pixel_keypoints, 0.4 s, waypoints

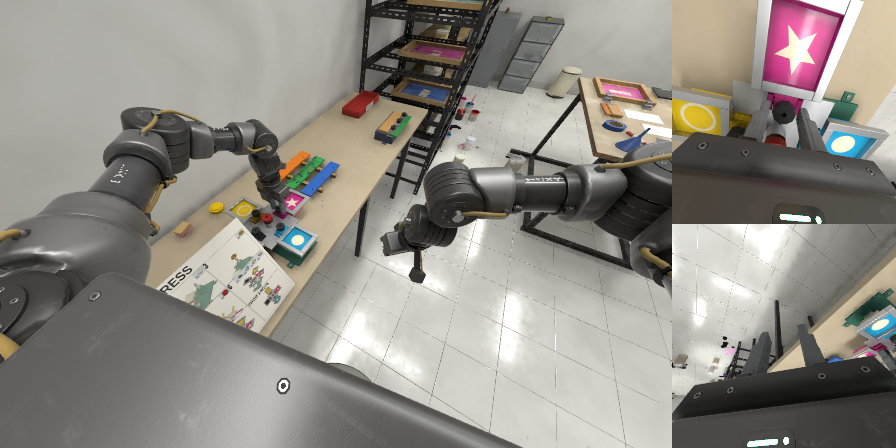R 161 70 613, -6 32 94, -98 17 -13, 38. L -215 -60 840, 0 62 78, 85 41 -32, 38. Base. Head 20 52. Camera 728, 0 -62 -78

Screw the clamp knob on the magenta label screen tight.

R574520500 L435438500450472518434477482 B500500500 E499500
